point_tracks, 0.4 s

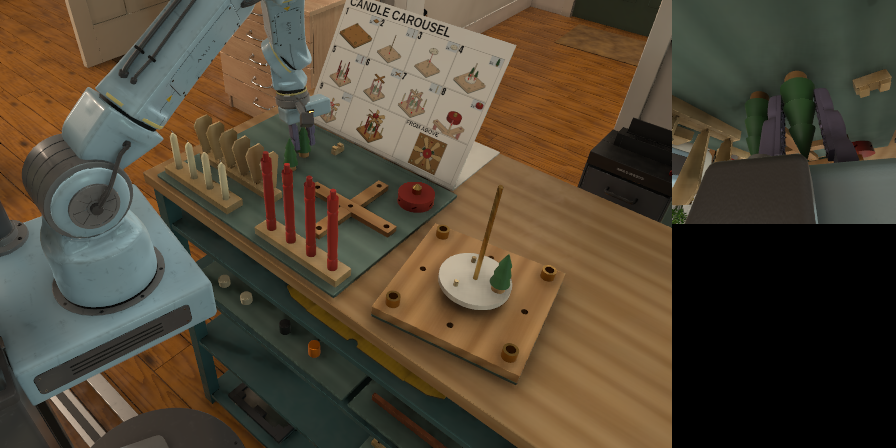R -80 -172 1214, 8 84 53, 84 -35 42, 26. Base. Camera 710, 1 -76 -65
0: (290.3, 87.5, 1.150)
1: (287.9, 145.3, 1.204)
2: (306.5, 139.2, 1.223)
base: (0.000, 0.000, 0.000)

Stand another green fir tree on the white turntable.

0: (289.6, 75.3, 1.133)
1: (292.5, 132.8, 1.192)
2: (300.9, 130.1, 1.201)
